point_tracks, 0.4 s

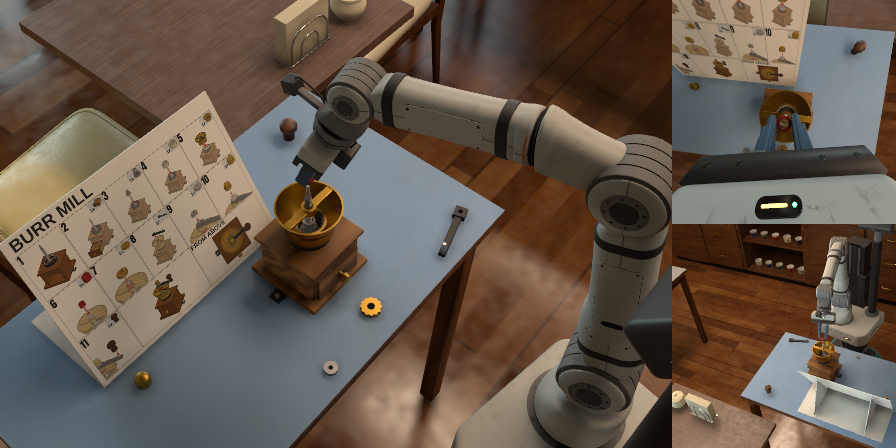R -43 -82 1290, -33 43 84, 48 -69 54, 21. Camera 1245, 1 -60 -80
0: (332.5, 130.5, 1.189)
1: (300.9, 179.3, 1.279)
2: (314.0, 162.0, 1.301)

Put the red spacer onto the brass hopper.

0: (332.1, 132.6, 1.192)
1: (302.4, 178.9, 1.285)
2: (311.9, 166.3, 1.301)
